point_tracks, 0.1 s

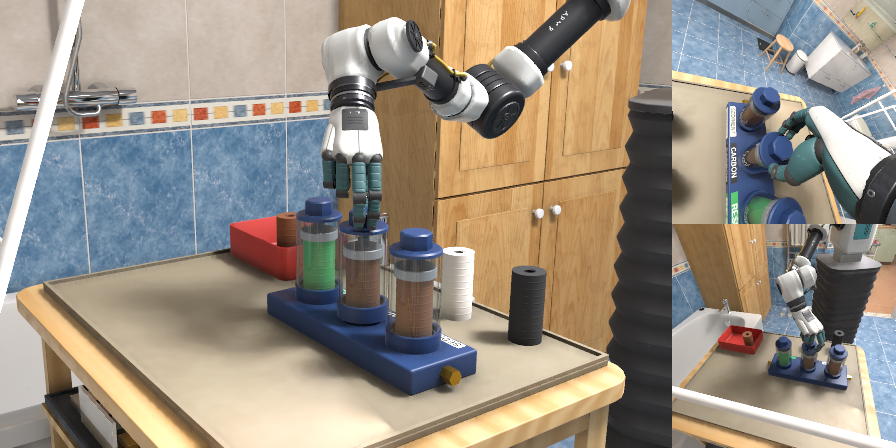R 37 -15 1054, -1 97 26, 1 26 -97, 49, tips 15 15 124, 24 79 125, 6 79 125, -10 40 63, -22 40 56. Base. Camera 1244, 0 -97 -25
0: (364.6, 120.8, 1.023)
1: (362.1, 205.5, 1.087)
2: (364.5, 218.4, 1.021)
3: (0.015, 0.015, 0.124)
4: (0.024, 0.079, 0.125)
5: (0.006, 0.079, 0.125)
6: (-0.010, 0.040, 0.063)
7: (-0.022, 0.040, 0.056)
base: (0.000, 0.000, 0.000)

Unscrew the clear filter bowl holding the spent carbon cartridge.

0: (365.1, 120.5, 1.023)
1: (374.3, 206.2, 1.083)
2: (352.8, 217.4, 1.023)
4: (0.023, 0.079, 0.125)
6: (-0.010, 0.040, 0.064)
7: (-0.022, 0.040, 0.058)
